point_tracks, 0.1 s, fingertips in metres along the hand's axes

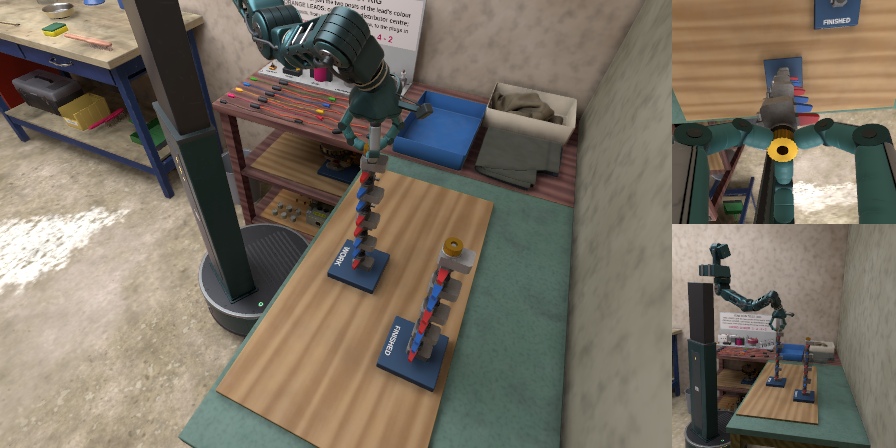R 67 -141 746, -2 68 74, -87 36 -35, 22, tips 0 -20 136, 16 9 136, -16 9 136. Base. Camera 842, 2 -68 -73
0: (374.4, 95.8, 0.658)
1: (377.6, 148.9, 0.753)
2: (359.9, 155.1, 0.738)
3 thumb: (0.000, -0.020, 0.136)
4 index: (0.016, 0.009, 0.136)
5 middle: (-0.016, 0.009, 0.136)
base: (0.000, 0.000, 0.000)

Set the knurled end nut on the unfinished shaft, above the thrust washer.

0: (375.0, 95.8, 0.658)
1: (376.0, 151.5, 0.747)
2: (362.7, 152.3, 0.745)
3 thumb: (0.000, -0.014, 0.132)
4 index: (0.005, 0.004, 0.129)
5 middle: (-0.004, 0.003, 0.128)
base: (0.000, 0.000, 0.001)
